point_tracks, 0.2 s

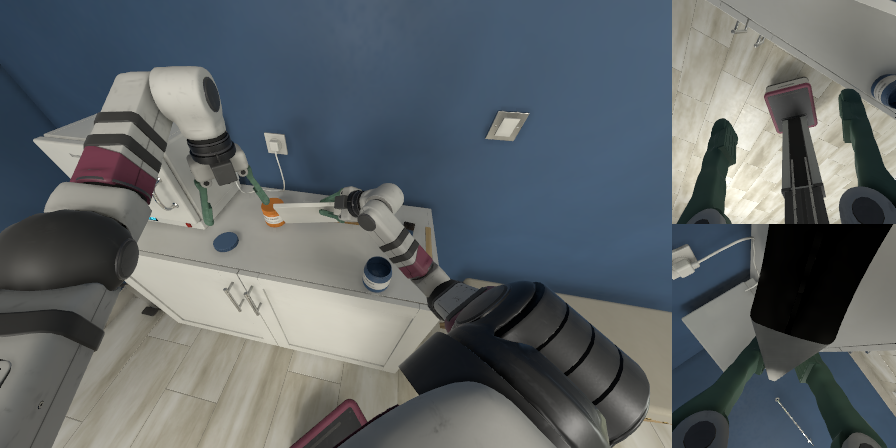R -31 -49 661, -69 1 73, -7 99 -9, 11. L -205 -35 465, 0 70 71, 84 -39 39, 100. Camera 1475, 0 -70 -71
0: (355.1, 203.2, 0.573)
1: (324.9, 201.2, 0.662)
2: (324.1, 211.7, 0.659)
10: (214.1, 152.9, 0.379)
11: (264.1, 196.4, 0.488)
12: (205.8, 217.4, 0.441)

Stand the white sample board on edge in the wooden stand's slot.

0: (359.5, 182.7, 0.579)
1: (330.5, 188.5, 0.671)
2: (329.6, 194.8, 0.667)
10: (213.7, 153.0, 0.378)
11: (263.9, 196.6, 0.486)
12: (205.4, 217.7, 0.440)
